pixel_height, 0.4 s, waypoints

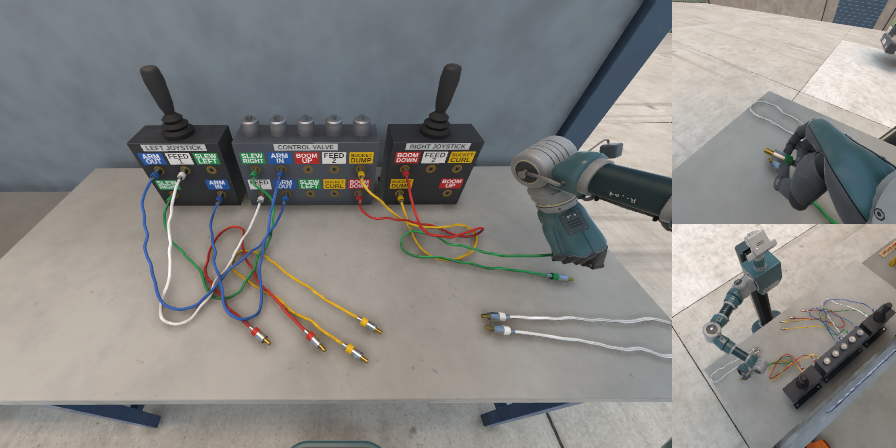R 482 436 321, 45 88 15, 20 6 -98, 1, tips 17 36 105, 18 59 107, 6 45 63, -10 42 57, -22 41 51. Base. Head 0 47. Camera 516, 0 73 68, 100 0 0

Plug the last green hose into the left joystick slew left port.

R578261128505470502499t504524482i507474480m500500501r501500500l500501499 B500501500 E498499
